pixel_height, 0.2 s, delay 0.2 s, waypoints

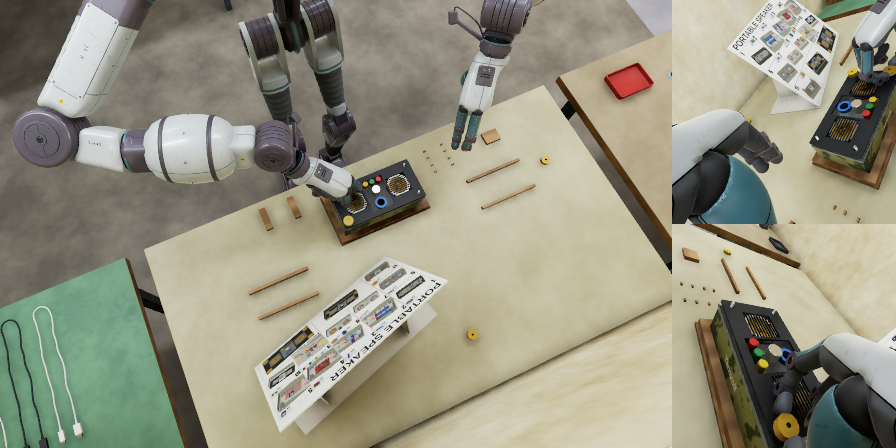R -15 1112 437, 5 100 -3, 93 -6 -36, 3, tips 14 41 133, 37 73 135, 9 55 90. L 287 993 587, 1 100 0, 19 0 98, 119, tips 21 14 152, 29 -129 154, 6 -130 155. Base. Camera 1185, -1 95 31, 100 1 0

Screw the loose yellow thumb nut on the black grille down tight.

R334195074501500501497t511501498i491499498m500500500 L462116192500499500500t500500500i500500500m500500500 B500500500
